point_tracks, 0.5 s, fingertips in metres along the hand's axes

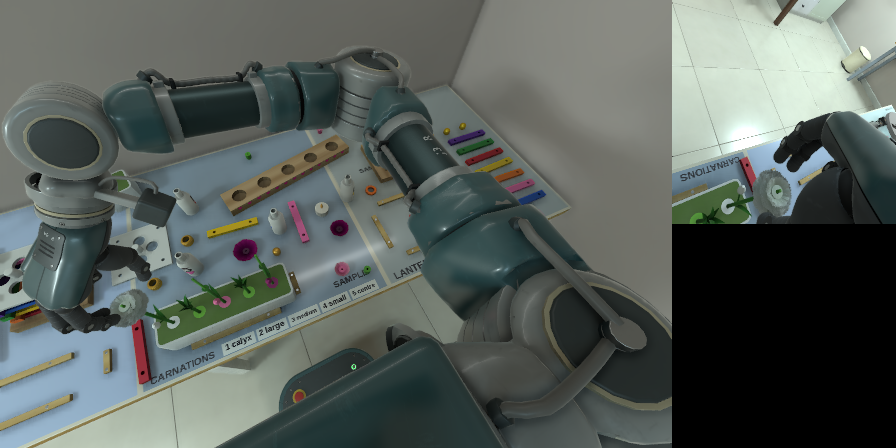R -284 95 370, -5 47 88, -46 77 -44, 46, tips 15 16 124, 24 77 125, 6 78 126, -10 40 64, -22 40 58. Base. Head -26 60. Camera 618, 0 -49 -87
0: (45.5, 263.0, 0.265)
1: (142.1, 272.6, 0.385)
2: (102.7, 316.5, 0.356)
3 thumb: (0.015, 0.016, 0.124)
4 index: (0.024, 0.077, 0.125)
5 middle: (0.006, 0.078, 0.126)
6 ring: (-0.010, 0.040, 0.064)
7 little: (-0.022, 0.040, 0.058)
base: (0.000, 0.000, 0.000)
head: (-0.450, 1.051)

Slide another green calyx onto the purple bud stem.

0: (179.8, 221.8, 0.283)
1: (231.7, 243.7, 0.403)
2: (205.4, 285.3, 0.372)
6 ring: (-0.010, 0.040, 0.065)
7 little: (-0.021, 0.040, 0.059)
head: (-0.450, 1.050)
